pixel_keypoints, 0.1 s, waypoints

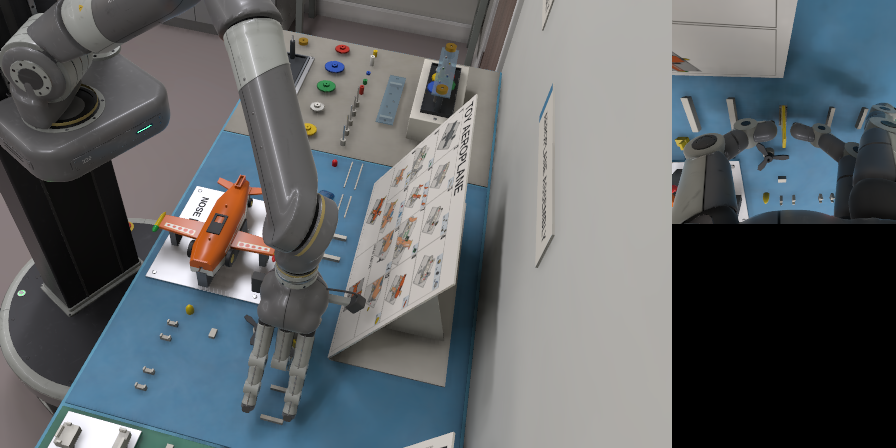R -71 195 981, -9 71 70, -23 67 -71, 16, tips 0 -21 158, 30 116 164, 0 18 160, -30 122 160. Base. Camera 887, 7 -66 -75

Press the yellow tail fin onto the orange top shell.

R457611502458668502452694502t500500499i500505495m500500500r500504496 B500500500
